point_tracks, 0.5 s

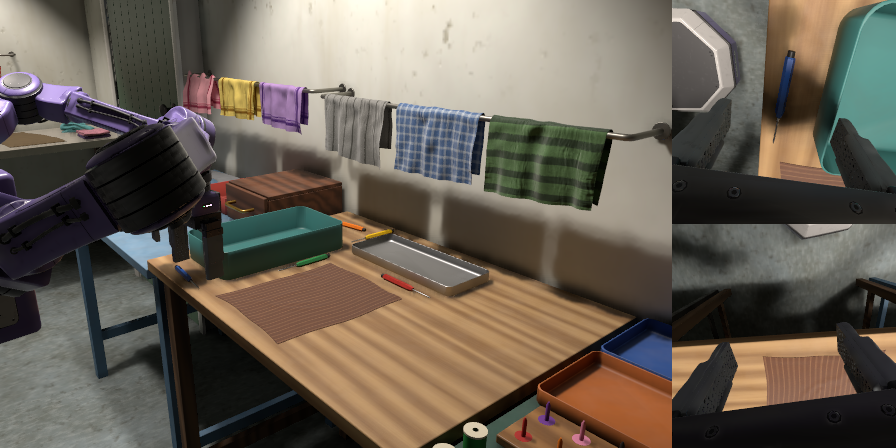R -230 63 960, 1 95 32, -70 -22 68, 94. L -352 15 1301, 1 95 32, 83 -19 52, 94. Base. Camera 536, -1 -95 -32
0: (189.5, 191.1, 0.922)
1: (215.0, 270.6, 0.921)
2: (178.4, 252.1, 0.999)
10: (172.8, 177.5, 1.263)
11: (202.3, 224.8, 1.331)
12: (152.9, 234.6, 1.271)
base: (0.000, 0.000, 0.000)

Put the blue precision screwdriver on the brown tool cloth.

0: (189.3, 191.0, 0.922)
1: (214.9, 270.6, 0.921)
2: (178.2, 252.1, 0.999)
10: (175.7, 200.9, 1.281)
11: (192.2, 249.1, 1.333)
12: (169.2, 254.1, 1.305)
